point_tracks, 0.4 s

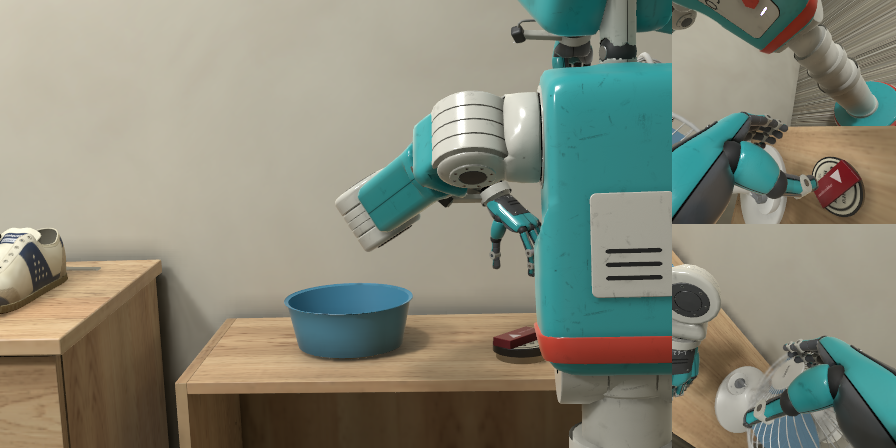R 294 -157 1445, 5 98 17, 11 -17 98, 63, tips 10 -8 81, 14 69 82, 3 70 83, -8 70 80, -19 69 68. L 233 55 1459, 4 98 18, -67 -11 73, 51, tips 9 0 82, 14 -61 83, 3 -61 83, -8 -61 80, -18 -61 71. Camera 451, -5 -98 -17
0: (561.6, 6.9, 1.425)
1: (565.9, 103.8, 1.404)
2: (560.4, 99.3, 1.486)
3: (0.010, -0.008, 0.081)
4: (0.014, 0.069, 0.082)
5: (0.003, 0.070, 0.083)
6: (-0.008, 0.070, 0.080)
7: (-0.019, 0.069, 0.068)
10: (513.0, 173.8, 1.438)
11: (492.8, 261.6, 1.485)
12: (535.5, 268.8, 1.433)
13: (0.009, 0.000, 0.082)
14: (0.014, -0.061, 0.083)
15: (0.003, -0.061, 0.083)
16: (-0.008, -0.061, 0.080)
17: (-0.018, -0.061, 0.071)

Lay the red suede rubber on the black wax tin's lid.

done
